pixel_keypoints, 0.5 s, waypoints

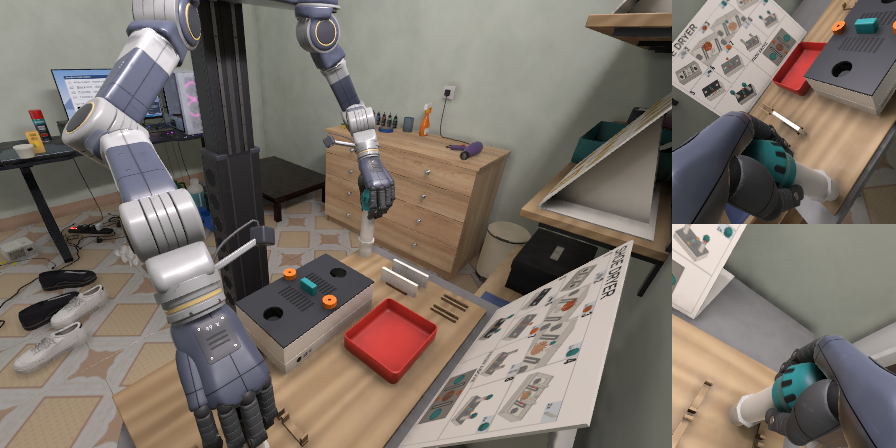R -104 221 379, -3 88 48, 66 38 -65, 28, tips 15 24 124, 21 67 125, 4 68 125, -12 62 122, -28 64 109. L 87 -34 856, -4 88 48, -37 -46 81, 29, tips 16 -24 124, 21 -67 125, 4 -68 125, -12 -61 122, -28 -64 110. Base. Camera 529, 4 -88 -48

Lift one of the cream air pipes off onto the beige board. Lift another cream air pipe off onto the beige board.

R399674499398746518427814481t500486500i500514500m500513500r500519500l500517500 L536415500525472510538488489t500513500i500486500m500486500r500484500l499480500 B500500500
